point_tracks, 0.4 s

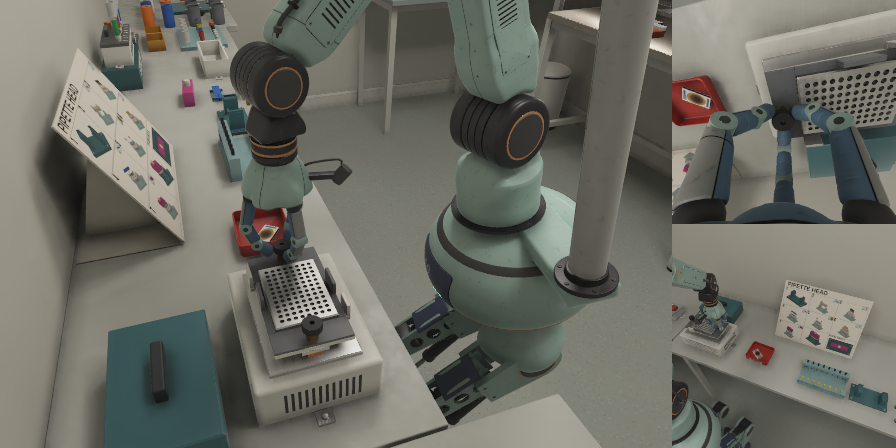R -80 32 737, -1 81 59, -37 54 -75, 24, tips 0 -21 147, 17 10 147, -17 10 147. Base. Camera 587, 0 -81 -59
0: (275.3, 174.2, 0.666)
1: (287.2, 236.2, 0.753)
2: (273.7, 253.2, 0.720)
3: (0.000, -0.021, 0.147)
4: (0.017, 0.010, 0.147)
5: (-0.017, 0.010, 0.147)
base: (0.000, 0.000, 0.000)

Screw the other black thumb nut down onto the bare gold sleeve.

0: (275.2, 174.0, 0.666)
1: (284.5, 239.7, 0.745)
2: (276.4, 249.2, 0.727)
3: (0.000, 0.001, 0.135)
4: (-0.008, -0.005, 0.130)
5: (0.008, -0.006, 0.129)
